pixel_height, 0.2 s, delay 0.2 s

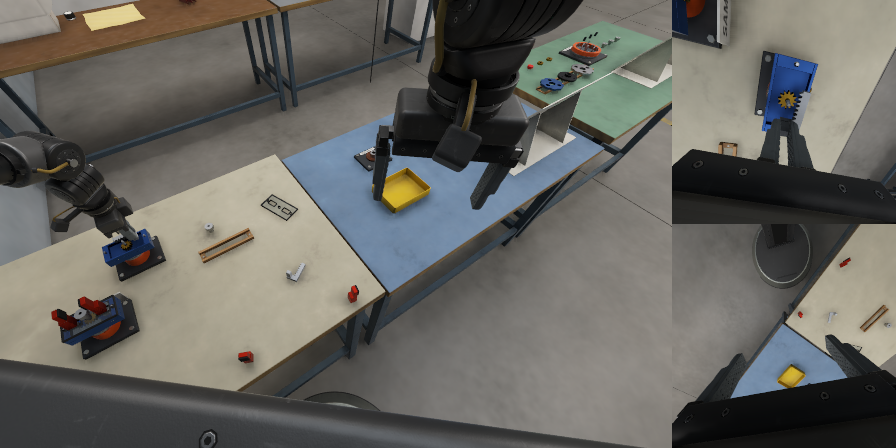R 113 270 244, 0 100 0, -99 0 12, 110. L -552 650 446, -5 100 7, -54 -9 84, 11. Camera 762, 0 81 59, 100 0 0

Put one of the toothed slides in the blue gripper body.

R427193493500500500500 L131235102515500510489
